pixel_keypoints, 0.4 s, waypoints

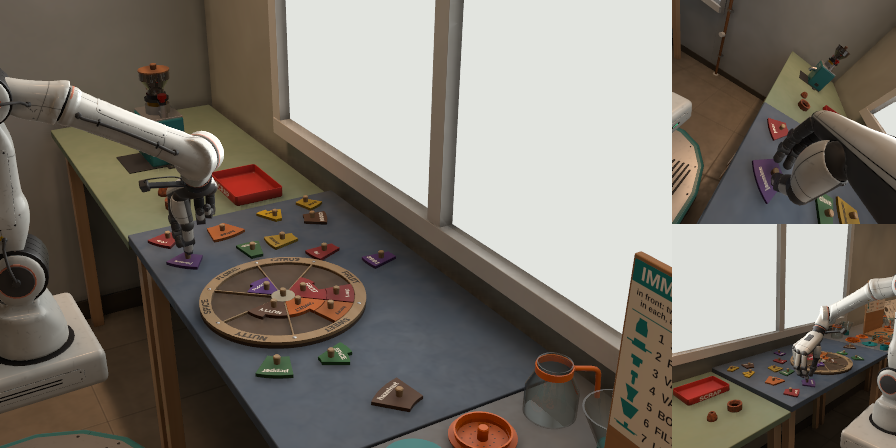R -340 42 1929, 1 90 44, -34 -41 85, 16, tips 22 48 176, 34 86 178, 8 86 178, -14 57 93, -30 55 85. Base. Camera 1696, -1 -90 -43

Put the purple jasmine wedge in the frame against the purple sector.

R347465504353540506350533502t500504500i500495500m501495500r500500499l500500500 B500500500
